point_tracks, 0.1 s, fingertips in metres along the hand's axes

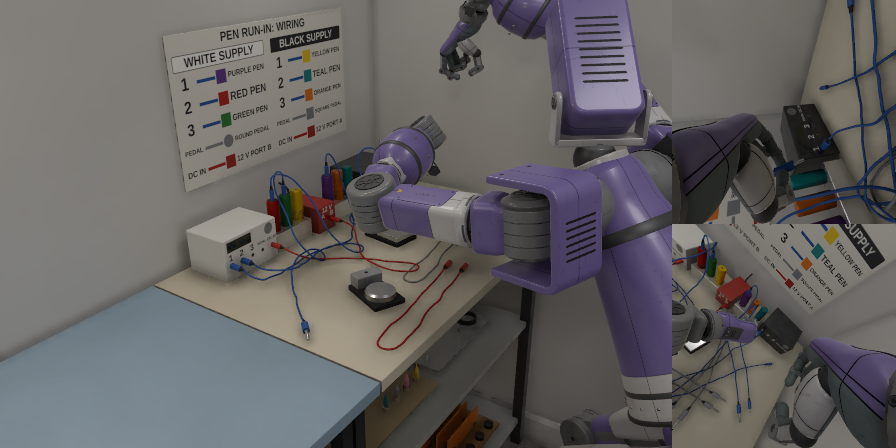R 311 -346 1513, 39 86 33, -73 7 68, 13, tips 17 27 106, 18 67 107, 6 43 74, -10 40 66. L 111 -150 1609, -72 42 56, -39 43 -82, 0, tips 17 -37 105, 19 -55 107, 6 -44 63, -10 -43 56. Base. Camera 1456, -5 -92 -40
0: (448.6, 29.7, 1.474)
1: (471.2, 76.4, 1.502)
2: (459.2, 79.6, 1.525)
3 thumb: (0.017, 0.027, 0.106)
4 index: (0.018, 0.067, 0.107)
5 middle: (0.006, 0.043, 0.074)
6 ring: (-0.010, 0.040, 0.066)
10: (415.9, 140.5, 1.542)
11: (377.4, 165.2, 1.601)
12: (380.0, 162.4, 1.617)
13 thumb: (0.017, -0.037, 0.105)
14 index: (0.019, -0.055, 0.107)
15 middle: (0.006, -0.044, 0.063)
16 ring: (-0.010, -0.043, 0.056)
base: (0.000, 0.000, 0.000)

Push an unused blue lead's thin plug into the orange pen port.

0: (448.6, 29.6, 1.474)
1: (471.3, 76.4, 1.502)
2: (459.2, 79.6, 1.525)
4 index: (0.018, 0.066, 0.107)
10: (407.0, 137.0, 1.586)
11: (364.4, 154.6, 1.631)
12: (366.4, 151.9, 1.648)
13 thumb: (0.020, -0.055, 0.093)
14 index: (0.023, -0.037, 0.094)
